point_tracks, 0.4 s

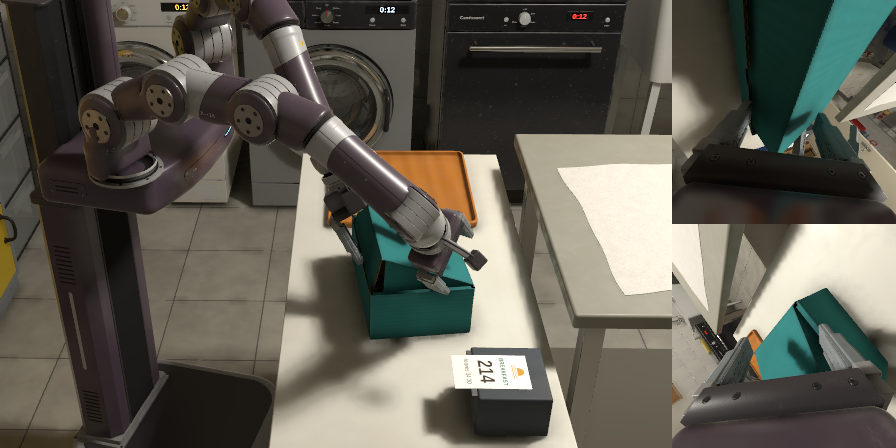R 194 60 1498, 37 34 86, -41 90 -17, 93. L 80 34 1551, 50 85 18, 87 -47 -17, 87. Base. Camera 986, 0 -85 -53
0: (430.9, 235.4, 1.394)
1: (464.2, 228.4, 1.508)
2: (437.9, 289.5, 1.488)
10: (346.8, 183.2, 1.529)
11: (408.1, 228.3, 1.542)
12: (354.2, 256.9, 1.560)
base: (0.000, 0.000, 0.000)

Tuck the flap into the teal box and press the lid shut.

0: (431.0, 231.9, 1.392)
1: (464.3, 224.7, 1.505)
2: (437.7, 286.3, 1.486)
10: (350.5, 179.8, 1.525)
11: (407.0, 231.5, 1.543)
12: (345.5, 255.1, 1.555)
